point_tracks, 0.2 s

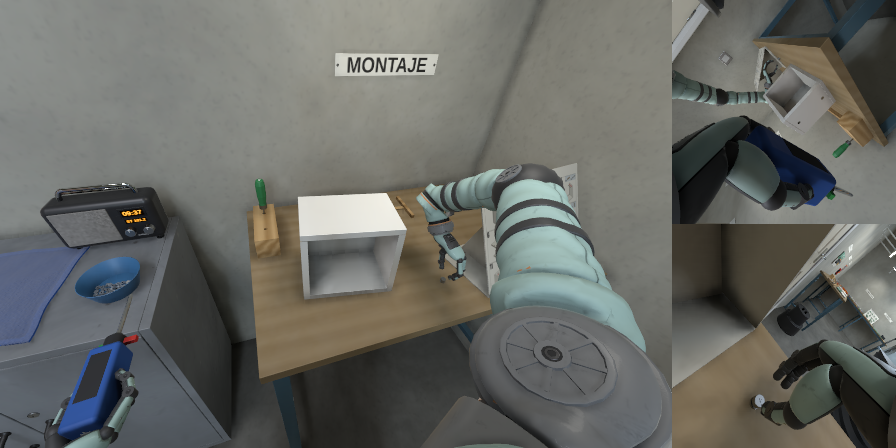R 310 129 728, -2 81 58, 45 53 -72, 26, tips 13 20 104, 20 59 105, 6 58 105. L -320 222 360, -29 -59 75, -96 15 -25, 36, tips 16 -12 104, 17 -61 106, 4 -61 105. Base. Head -38 35. Camera 583, 3 -79 -61
0: (459.1, 235.7, 0.658)
1: (440.3, 264.3, 0.744)
2: (452.7, 275.0, 0.712)
3: (0.013, 0.020, 0.104)
4: (0.020, 0.059, 0.105)
5: (0.006, 0.058, 0.105)
10: (59.5, 507.0, 0.270)
11: (78.1, 390.9, 0.353)
12: (126.4, 378.2, 0.368)
13: (0.016, -0.012, 0.104)
14: (0.017, -0.061, 0.106)
15: (0.004, -0.061, 0.105)
base: (0.000, 0.000, 0.000)
head: (-0.657, 0.611)

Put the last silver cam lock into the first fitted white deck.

0: (457.2, 239.0, 0.665)
1: (438.6, 266.9, 0.751)
2: (450.9, 277.7, 0.719)
5: (0.006, 0.059, 0.105)
10: (59.3, 507.0, 0.270)
11: (84.4, 389.1, 0.355)
12: (120.3, 379.6, 0.365)
13: (0.014, -0.030, 0.101)
14: (0.018, -0.047, 0.102)
15: (0.004, -0.052, 0.101)
